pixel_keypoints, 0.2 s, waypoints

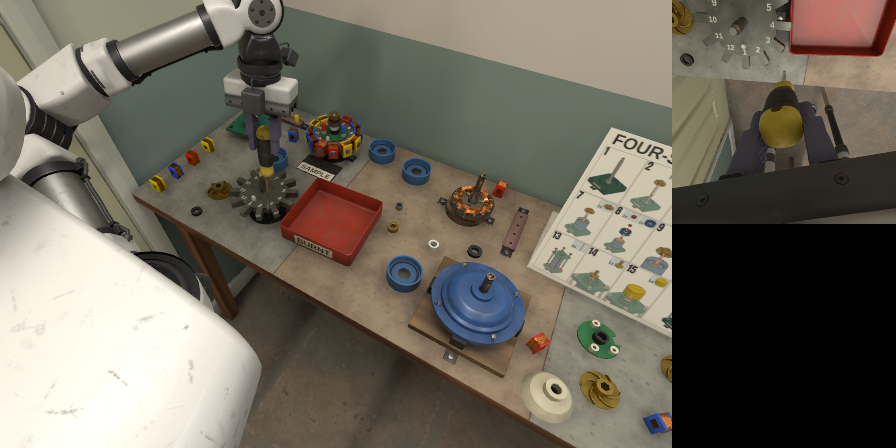R -130 -145 687, -8 74 67, 97 22 -12, 30. Base. Camera 1499, -1 -63 -77

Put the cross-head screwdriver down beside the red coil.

R400267532395360527415367529 B500500500
